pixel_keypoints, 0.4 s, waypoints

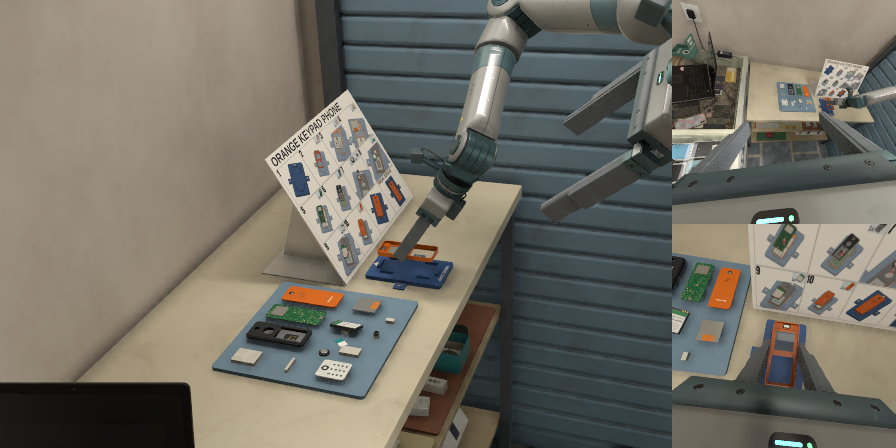R 141 46 1741, -43 68 59, 39 -45 81, 49. L 256 -66 954, -50 40 77, 33 -73 60, 128. Base. Camera 1757, -8 -89 -46

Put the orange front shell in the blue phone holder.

R599471501564544502574522500 L813328500740344500717481500 B500500500
